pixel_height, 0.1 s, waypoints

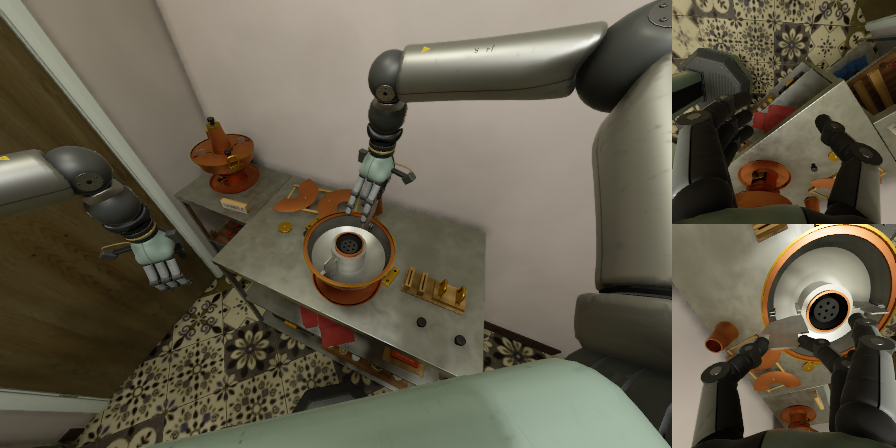R 105 424 467, 0 100 0, -64 1 -77, 32, tips 0 -26 145, 23 78 145, 0 24 147, -23 85 142. L -411 521 303, 0 100 0, -32 0 95, 74, tips 0 47 145, 23 -44 146, 0 -45 147, -23 -45 147. Base. Head -10 48. Camera 731, 0 75 66, 100 0 0

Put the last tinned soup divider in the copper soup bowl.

R370199299500499500486t500513496i500500500m500480493r500500500 L179267210500500500501t500500500i500500500m500500500r500500500 B500500500
